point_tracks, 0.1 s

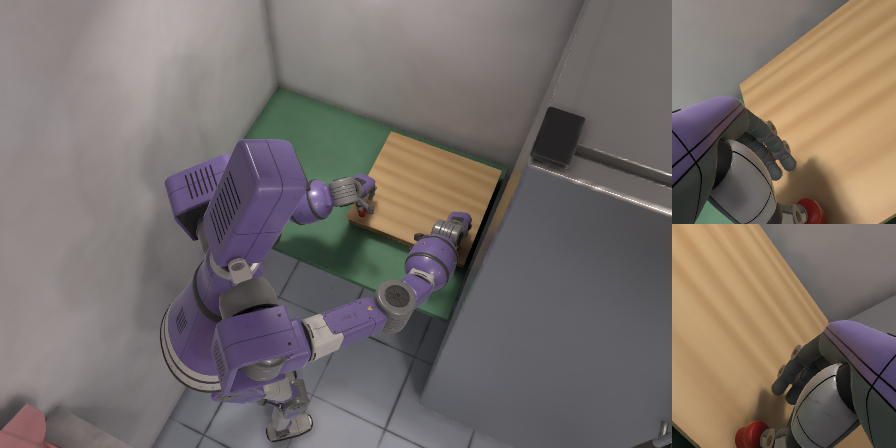R 353 41 1765, 27 53 81, 30 -84 45, 31, tips 15 23 124, 24 70 125, 6 70 126, -10 40 66. L 86 -66 1828, 3 48 87, -45 79 -42, 31, tips 15 -24 124, 24 -70 125, 7 -70 125, -10 -40 66. Base. Camera 1687, -2 -48 -88
0: (452.1, 214.8, 1.668)
1: (454.7, 244.6, 1.753)
2: (458.5, 229.5, 1.776)
3: (0.015, 0.023, 0.124)
4: (0.024, 0.070, 0.125)
5: (0.006, 0.070, 0.126)
6: (-0.010, 0.040, 0.066)
10: (364.1, 179.0, 1.723)
11: (359.8, 207.4, 1.817)
12: (367.2, 194.4, 1.838)
13: (0.015, -0.024, 0.124)
14: (0.024, -0.070, 0.125)
15: (0.007, -0.070, 0.125)
16: (-0.010, -0.040, 0.066)
base: (0.000, 0.000, 0.000)

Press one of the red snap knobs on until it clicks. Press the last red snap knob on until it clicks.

0: (452.0, 214.8, 1.676)
1: (454.7, 244.4, 1.761)
2: (458.4, 229.4, 1.784)
5: (0.007, 0.070, 0.126)
10: (364.8, 178.7, 1.732)
11: (360.5, 207.0, 1.826)
12: (367.9, 194.0, 1.847)
13: (0.015, -0.025, 0.124)
